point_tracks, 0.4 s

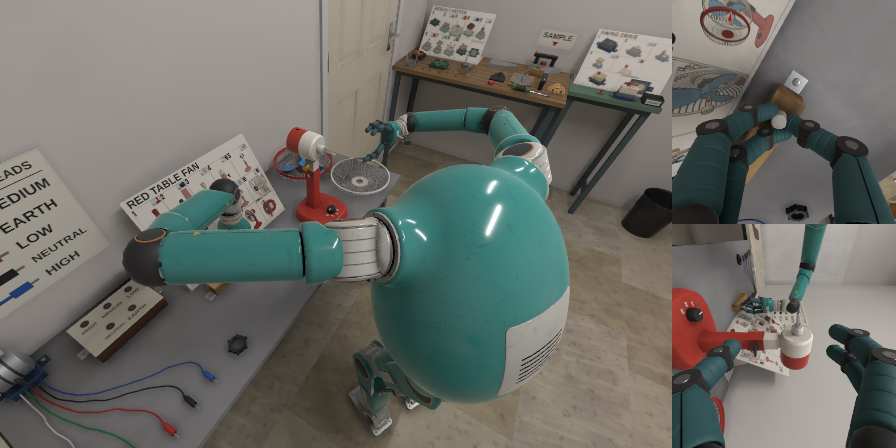R 110 -262 1041, -70 49 -52, 7 -67 -73, 89, tips 0 -54 146, 12 53 147, -12 53 147. L -286 88 947, -3 71 71, 100 4 1, 0, tips 0 9 142, 12 -14 145, -12 2 142. Base. Camera 796, 2 -70 -71
0: (390.2, 132.1, 1.104)
1: (365.7, 157.9, 1.082)
2: (370.8, 129.7, 1.001)
3: (0.000, -0.054, 0.146)
4: (0.012, 0.053, 0.147)
5: (-0.012, 0.053, 0.147)
10: (232.7, 223.9, 0.862)
11: (243.8, 252.1, 0.947)
12: (237.2, 251.8, 0.947)
13: (0.000, 0.009, 0.142)
14: (0.012, -0.014, 0.145)
15: (-0.012, 0.002, 0.142)
base: (0.000, 0.000, 0.000)

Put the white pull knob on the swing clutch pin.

0: (390.1, 132.1, 1.104)
1: (365.7, 158.0, 1.082)
2: (370.8, 129.6, 1.001)
10: (229.1, 213.0, 0.833)
11: (241.0, 243.0, 0.918)
12: (234.1, 242.8, 0.917)
13: (0.000, -0.001, 0.138)
14: (0.012, -0.001, 0.141)
15: (-0.012, 0.008, 0.140)
